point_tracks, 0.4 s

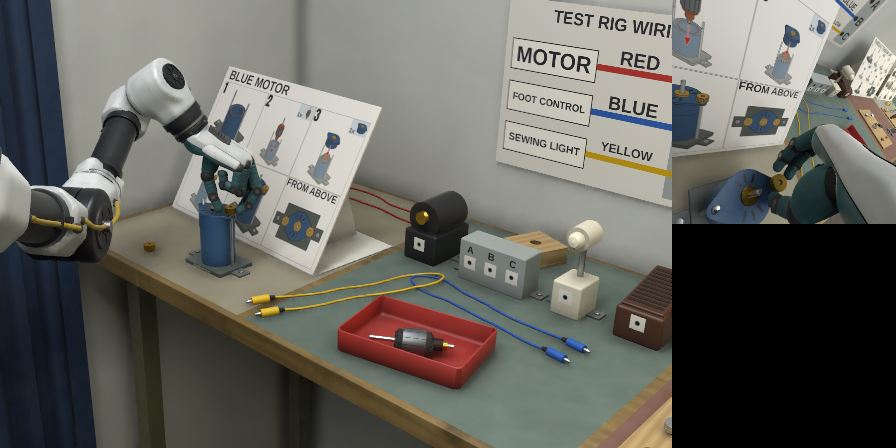R -172 -32 1397, -2 93 38, 100 1 3, 21, tips 14 28 124, 24 65 126, 5 64 125, -9 40 60, -21 39 54. Base. Camera 1477, 2 -93 -38
0: (227.9, 132.3, 1.352)
1: (216.9, 203.2, 1.396)
2: (242.3, 203.5, 1.398)
3: (0.014, 0.028, 0.124)
4: (0.024, 0.065, 0.126)
5: (0.005, 0.064, 0.125)
6: (-0.009, 0.040, 0.060)
7: (-0.021, 0.039, 0.054)
base: (0.000, 0.000, 0.000)

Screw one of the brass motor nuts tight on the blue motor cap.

0: (228.8, 132.7, 1.352)
1: (221.5, 207.5, 1.380)
2: (238.9, 200.6, 1.412)
3: (0.014, 0.027, 0.125)
5: (0.006, 0.065, 0.125)
6: (-0.010, 0.041, 0.065)
7: (-0.022, 0.039, 0.060)
